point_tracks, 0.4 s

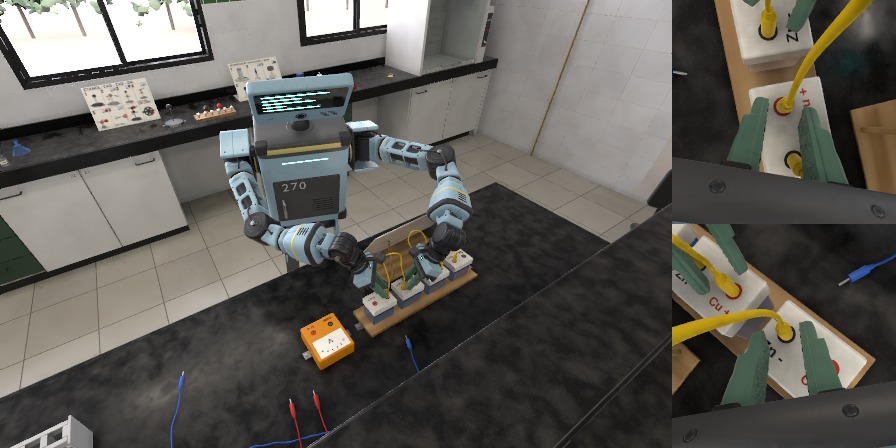R 150 208 1058, 63 67 41, -15 62 -77, 26. L 232 188 1084, -47 73 51, -14 -62 77, 26. Base. Camera 956, -3 -78 -63
0: (359.9, 265.6, 1.009)
1: (382.9, 283.5, 1.075)
2: (382.3, 294.7, 1.040)
10: (429.5, 256.1, 1.023)
11: (404.7, 275.9, 1.102)
12: (409.1, 286.7, 1.066)
base: (0.000, 0.000, 0.000)

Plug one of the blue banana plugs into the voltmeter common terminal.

0: (341.3, 244.4, 0.967)
1: (363.1, 265.0, 1.041)
2: (361.6, 276.2, 1.006)
10: (445.7, 234.0, 0.980)
11: (419.9, 258.6, 1.053)
12: (425.5, 268.6, 1.016)
